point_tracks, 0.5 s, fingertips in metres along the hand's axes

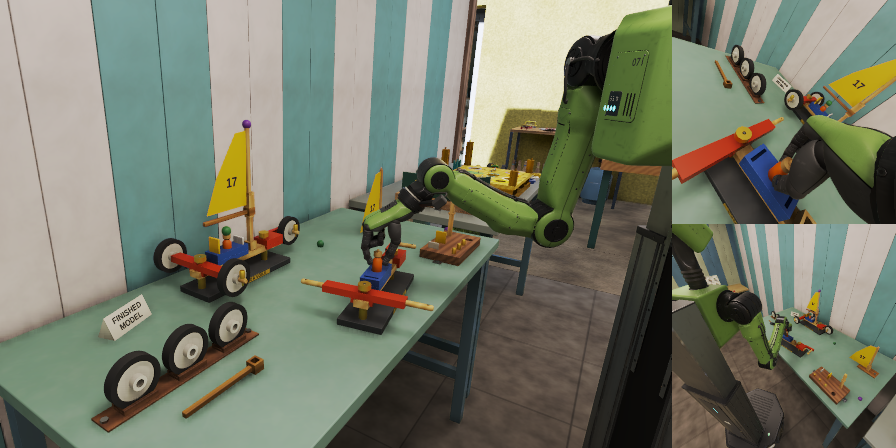R 93 79 983, -7 95 31, -100 -7 -1, 8, tips 15 31 124, 16 63 125, 6 45 63, -10 43 56. Base. Camera 493, 3 -95 -31
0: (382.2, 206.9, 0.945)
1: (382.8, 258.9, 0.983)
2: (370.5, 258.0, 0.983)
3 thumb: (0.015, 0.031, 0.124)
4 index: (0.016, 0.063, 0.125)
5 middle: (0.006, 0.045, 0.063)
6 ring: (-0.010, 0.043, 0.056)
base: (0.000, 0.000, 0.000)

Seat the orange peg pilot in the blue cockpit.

0: (381.9, 211.7, 0.948)
1: (380.8, 263.3, 0.986)
2: (371.9, 262.7, 0.986)
3 thumb: (0.016, 0.043, 0.120)
4 index: (0.017, 0.052, 0.122)
6 ring: (-0.010, 0.042, 0.056)
